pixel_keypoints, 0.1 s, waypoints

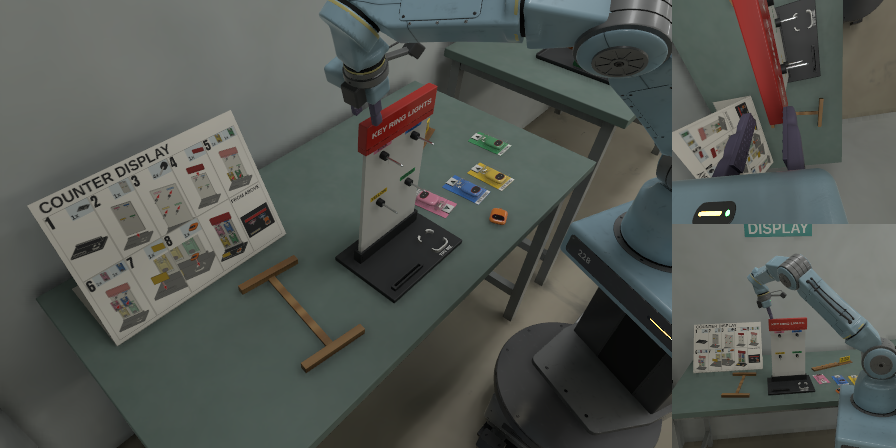R 63 -179 854, 18 54 82, 71 50 -49, 34. Base. Camera 850, 0 -71 -70

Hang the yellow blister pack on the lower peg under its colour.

R524203447523291454548310452 B500500500
